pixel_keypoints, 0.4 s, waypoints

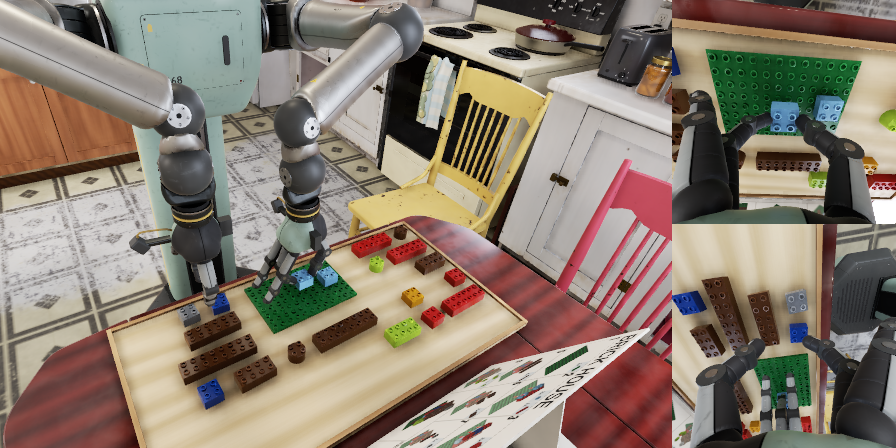R -230 107 751, -7 80 59, -49 -55 68, 43, tips 0 -32 145, 23 102 130, 0 30 147, -23 102 130. L -66 98 846, -5 80 60, 83 -30 47, 25, tips 0 22 144, 23 -87 142, 0 -20 146, -23 -87 142. Base. Camera 1411, 7 -80 -60

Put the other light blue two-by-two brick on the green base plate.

R360509500t500500500i500501499m500499500r500501499 L466509509471576504459584512t500476490i500496497m500535482r500496497 B500500500
